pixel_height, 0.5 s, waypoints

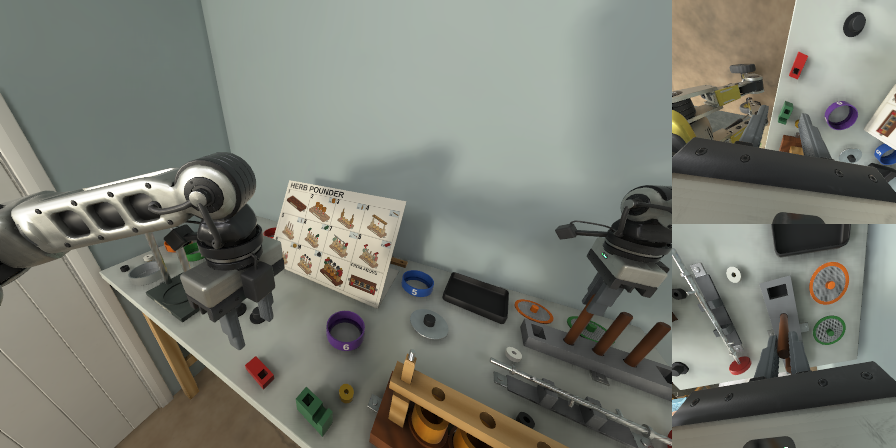R 509 336 328, 0 100 0, 51 0 86, 15. L -122 275 229, 0 100 0, 51 0 86, 43. Base. Camera 477, 0 44 90, 100 0 0

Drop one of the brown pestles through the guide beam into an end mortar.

R587292195500500500486 L251324202 B500500500
